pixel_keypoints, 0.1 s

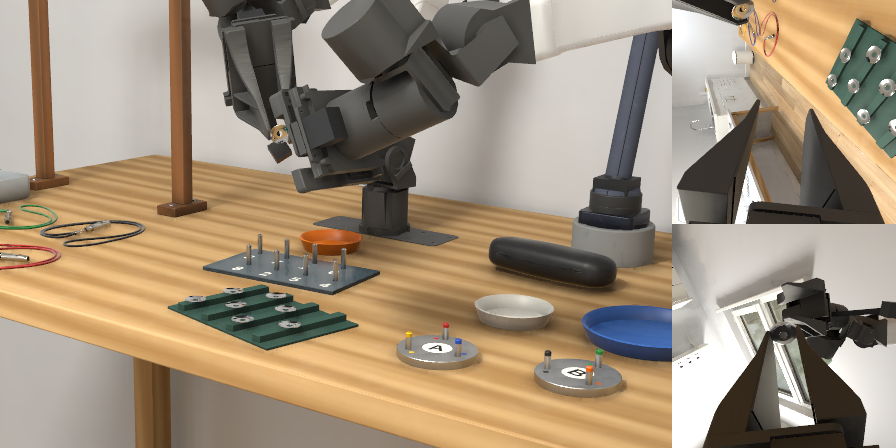R -61 -101 1181, 25 49 -84, 97 -19 18, 21. L -29 -63 1082, -73 29 62, 29 95 -10, 40. Camera 350, 2 -97 -22

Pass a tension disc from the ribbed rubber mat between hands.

R419279506423364513455356512 L561337507478460498459376505
